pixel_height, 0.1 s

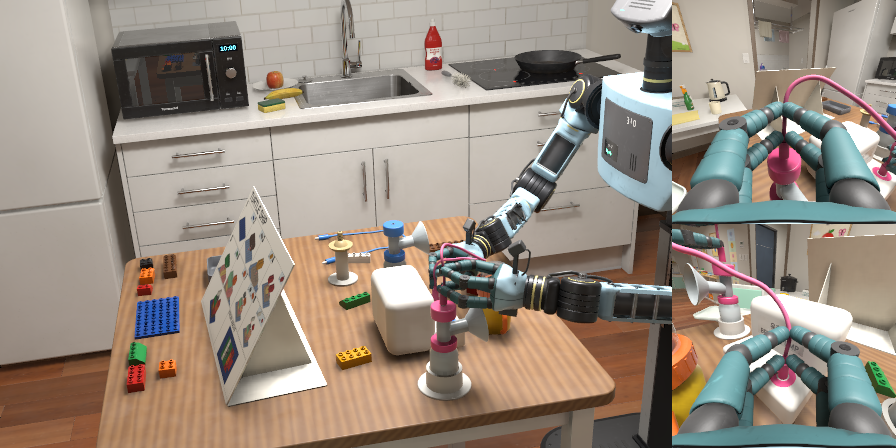R 166 785 1497, -65 6 -76, -76 -10 64, 0, tips 18 -2 131, 19 14 131, -19 10 132, -19 -7 131. L 155 657 1248, -94 -6 34, 34 2 94, 0, tips 19 4 130, 19 -7 132, -19 -8 131, -19 9 131. Base. Camera 880, -3 40 92, 100 6 0

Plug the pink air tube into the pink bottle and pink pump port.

R436279093501500499501t500505498i500493498m500490495r500509496 L447289204500500499500t500479487i500534476m500532479r500468479 B500500500
